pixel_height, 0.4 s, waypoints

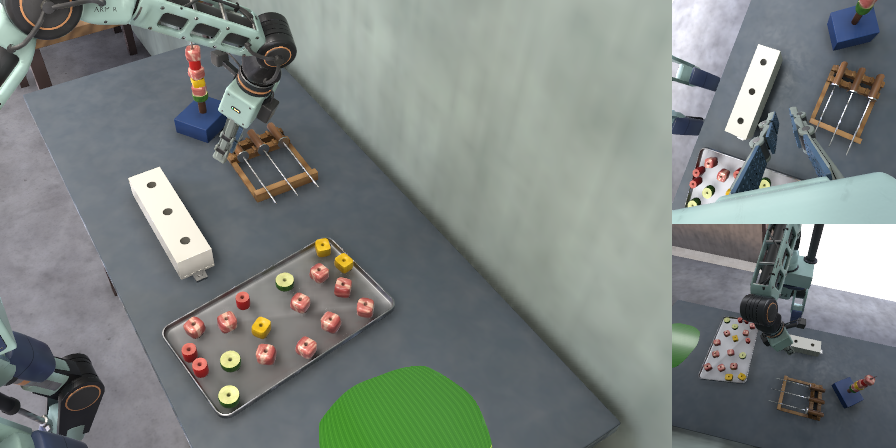R -203 856 996, -38 91 15, 40 2 92, 22. Base. Camera 1042, 0 73 68, 100 -1 0

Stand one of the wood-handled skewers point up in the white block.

R239145124513548516500 B500500500
